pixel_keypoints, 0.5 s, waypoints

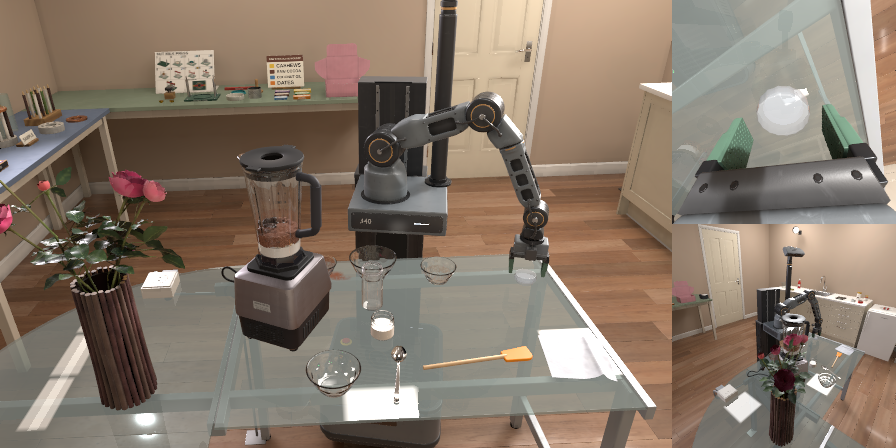R 590 139 1638, 2 89 45, 96 11 -26, 84. Base. Camera 927, -3 -89 -45

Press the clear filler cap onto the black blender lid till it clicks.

R693523507670570507705577507 B500500500
